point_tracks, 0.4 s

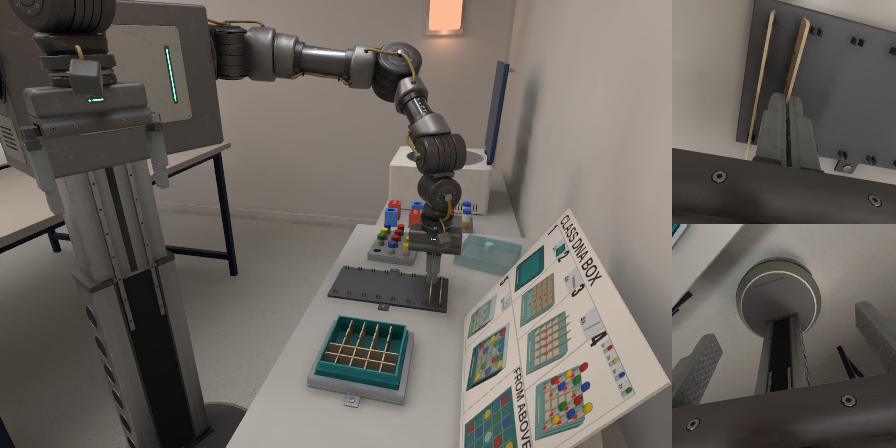R -272 -42 494, 3 92 40, -70 30 -64, 110. L 220 121 930, 3 92 39, -96 -8 26, 1. Base. Camera 1391, -3 -92 -39
0: (84.7, 84.8, 0.446)
1: (163.6, 176.5, 0.536)
2: (49.8, 202.9, 0.452)
10: (434.9, 228.1, 0.883)
11: (426.6, 275.5, 0.933)
12: (435.9, 276.6, 0.927)
base: (0.000, 0.000, 0.000)

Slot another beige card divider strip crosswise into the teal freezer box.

0: (84.2, 84.7, 0.446)
1: (163.3, 176.4, 0.536)
2: (49.3, 202.8, 0.452)
10: (432.1, 209.3, 0.848)
11: (424.0, 259.7, 0.897)
12: (433.3, 260.2, 0.894)
